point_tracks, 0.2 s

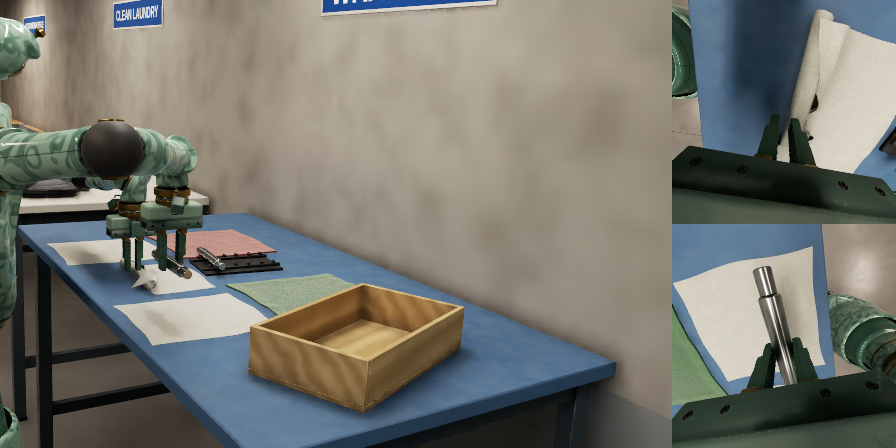R -327 78 1430, -6 98 19, -84 5 -55, 23. L -480 98 1707, -5 98 20, 85 -6 53, 14. Base. Camera 496, 6 -98 -20
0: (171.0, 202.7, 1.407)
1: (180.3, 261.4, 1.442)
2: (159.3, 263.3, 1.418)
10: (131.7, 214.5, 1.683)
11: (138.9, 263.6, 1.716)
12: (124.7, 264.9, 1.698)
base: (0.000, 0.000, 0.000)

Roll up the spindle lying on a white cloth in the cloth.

0: (171.1, 201.9, 1.407)
1: (177.9, 260.8, 1.439)
2: (161.8, 262.2, 1.421)
10: (135.2, 215.4, 1.688)
11: (142.2, 264.3, 1.721)
12: (128.1, 265.6, 1.703)
